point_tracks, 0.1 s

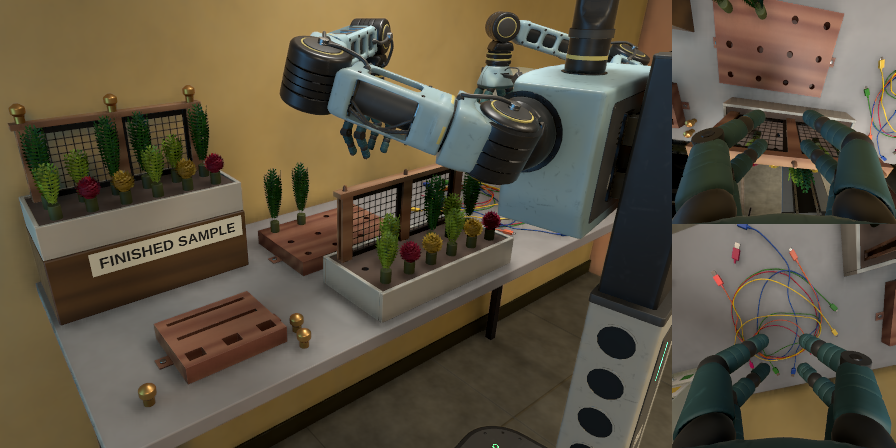R 393 -264 1314, 0 91 41, -93 15 -34, 30, tips 19 -23 131, 19 23 131, -19 23 131, -19 -24 131. L 69 -161 1092, 2 91 40, 71 -29 64, 38, tips 19 27 131, 19 -27 131, -19 -27 131, -19 27 131. Base. Camera 552, 0 -91 -41
0: (496.1, 69.7, 1.266)
1: (498.3, 117.8, 1.323)
2: (481.9, 119.5, 1.306)
3: (0.019, -0.023, 0.131)
4: (0.019, 0.023, 0.131)
5: (-0.019, 0.023, 0.131)
6: (-0.019, -0.024, 0.131)
10: (368.3, 88.5, 1.043)
11: (376.8, 143.9, 1.110)
12: (358.3, 149.4, 1.073)
13: (0.019, 0.027, 0.131)
14: (0.019, -0.027, 0.131)
15: (-0.019, -0.027, 0.131)
16: (-0.019, 0.027, 0.131)
base: (0.000, 0.000, 0.000)

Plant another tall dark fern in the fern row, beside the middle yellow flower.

0: (496.2, 69.7, 1.266)
1: (498.3, 117.8, 1.323)
2: (482.1, 119.5, 1.306)
10: (337.0, 88.2, 1.077)
11: (347.2, 142.1, 1.144)
12: (327.1, 147.1, 1.109)
